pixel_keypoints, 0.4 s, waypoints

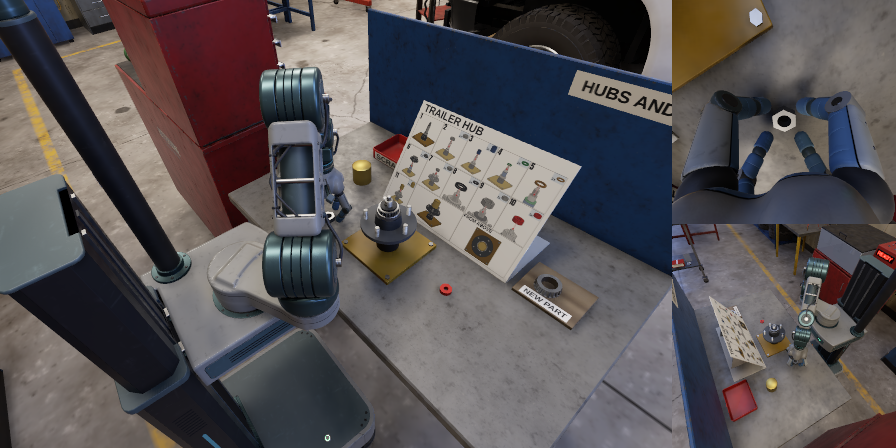R -22 -32 1054, 8 70 71, -83 -34 44, 53, tips 0 -36 157, 35 0 158, 0 35 157, -36 0 158. Base. Camera 742, -8 -71 -70

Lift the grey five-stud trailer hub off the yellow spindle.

R483391434512467406467429471t500447500i557500500m500556500r444500500 B500500500
